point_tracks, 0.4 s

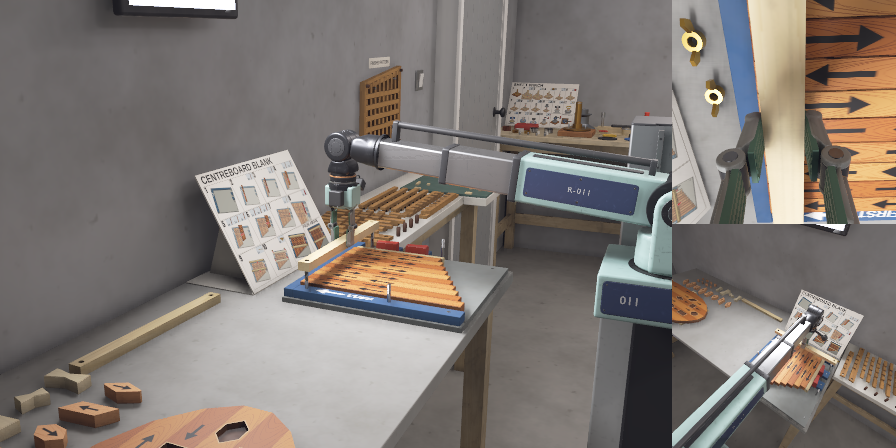R 16 36 1753, 0 97 25, 90 11 -41, 27. Base. Camera 1440, 0 -97 -26
0: (341.9, 189.5, 1.723)
1: (332.8, 236.9, 1.763)
2: (350.5, 239.2, 1.743)
base: (0.000, 0.000, 0.000)

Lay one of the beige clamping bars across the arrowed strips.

0: (341.9, 193.8, 1.725)
1: (334.6, 241.3, 1.763)
2: (348.6, 243.2, 1.748)
